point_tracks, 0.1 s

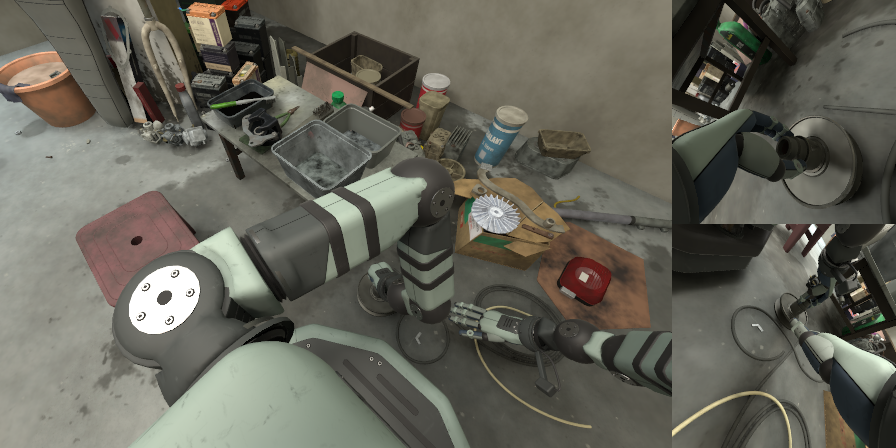R 338 262 671, 5 58 81, -78 -48 40, 24, tips 47 87 63, 22 118 84, 4 129 86, -15 122 81. L 121 160 773, 1 56 83, 29 79 -54, 30, tips 13 -17 105, 20 -59 106, 5 -60 106, -8 -33 55. Head 43 56. Camera 805, 0 -56 -83
0: (504.0, 320.8, 0.574)
1: (491.7, 343.3, 0.662)
2: (472.9, 331.1, 0.680)
3: (0.047, 0.087, 0.063)
4: (0.022, 0.118, 0.084)
5: (0.004, 0.129, 0.086)
6: (-0.015, 0.122, 0.081)
10: (386.9, 263.4, 0.674)
11: (384.2, 292.4, 0.760)
12: (377.0, 275.2, 0.787)
13: (0.013, -0.017, 0.105)
14: (0.020, -0.059, 0.106)
15: (0.005, -0.060, 0.106)
16: (-0.008, -0.033, 0.055)
head: (0.750, 0.978)

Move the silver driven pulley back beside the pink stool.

0: (503.9, 320.8, 0.574)
1: (491.7, 343.3, 0.662)
2: (472.9, 331.1, 0.680)
4: (0.023, 0.121, 0.080)
6: (-0.015, 0.121, 0.082)
10: (386.9, 263.6, 0.674)
11: (383.2, 290.0, 0.764)
12: (378.1, 277.9, 0.783)
13: (0.014, -0.032, 0.102)
14: (0.019, -0.052, 0.104)
15: (0.005, -0.053, 0.103)
16: (-0.008, -0.034, 0.054)
